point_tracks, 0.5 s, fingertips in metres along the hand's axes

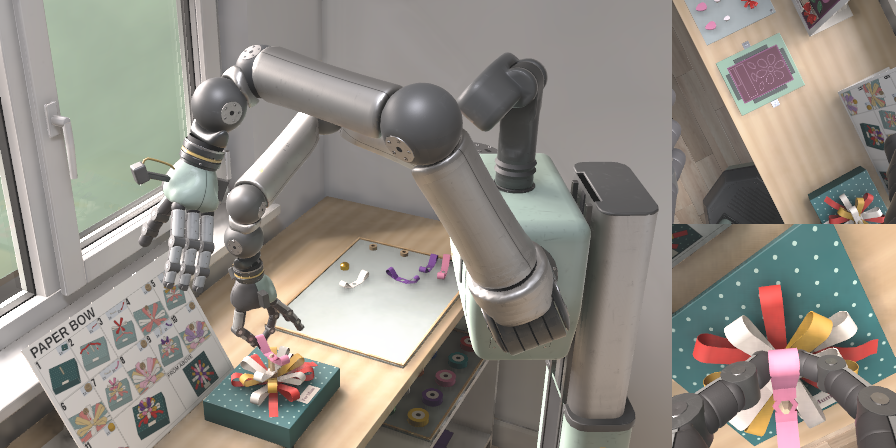R -158 232 1830, 9 88 47, 82 -33 47, 6, tips 0 -14 144, 23 85 142, 0 10 146, -23 85 142. L -246 48 1279, -36 91 20, -52 -38 77, 126, tips 0 76 145, 23 -74 147, 0 -74 147, -23 -74 147. Base. Camera 1167, -1 -89 -45
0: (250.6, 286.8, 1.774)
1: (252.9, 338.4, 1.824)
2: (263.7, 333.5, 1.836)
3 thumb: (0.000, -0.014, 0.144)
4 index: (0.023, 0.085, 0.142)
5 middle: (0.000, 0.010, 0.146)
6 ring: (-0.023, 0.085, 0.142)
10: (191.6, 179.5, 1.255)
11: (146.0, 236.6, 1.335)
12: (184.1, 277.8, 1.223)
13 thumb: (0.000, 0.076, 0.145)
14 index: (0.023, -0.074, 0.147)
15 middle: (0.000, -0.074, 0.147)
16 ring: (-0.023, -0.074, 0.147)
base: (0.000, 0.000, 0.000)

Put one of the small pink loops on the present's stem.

0: (250.7, 287.2, 1.774)
1: (252.3, 339.1, 1.824)
2: (264.3, 333.5, 1.838)
3 thumb: (0.000, -0.015, 0.144)
5 middle: (0.000, 0.011, 0.146)
6 ring: (-0.023, 0.084, 0.142)
10: (191.5, 179.5, 1.255)
11: (146.0, 236.5, 1.335)
12: (184.1, 277.7, 1.224)
